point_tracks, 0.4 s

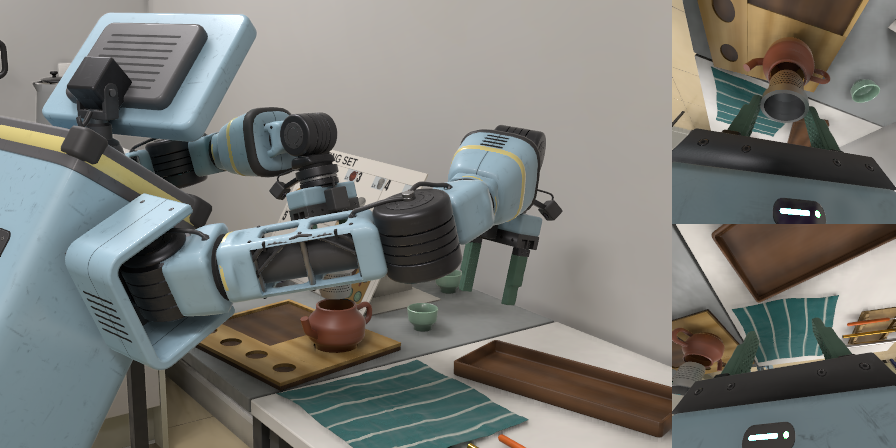R 224 97 1390, -19 98 8, 61 18 -77, 75. L 0 58 1518, 21 98 -2, 74 -15 65, 61. Base. Camera 579, 0 -97 -24
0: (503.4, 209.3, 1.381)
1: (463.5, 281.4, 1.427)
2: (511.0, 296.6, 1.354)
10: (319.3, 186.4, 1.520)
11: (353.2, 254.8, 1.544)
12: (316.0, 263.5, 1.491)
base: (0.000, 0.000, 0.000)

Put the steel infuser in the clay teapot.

0: (503.3, 209.2, 1.381)
1: (463.5, 281.3, 1.427)
2: (511.0, 296.5, 1.354)
10: (319.8, 205.8, 1.525)
11: (350.5, 274.4, 1.545)
12: (319.9, 282.1, 1.501)
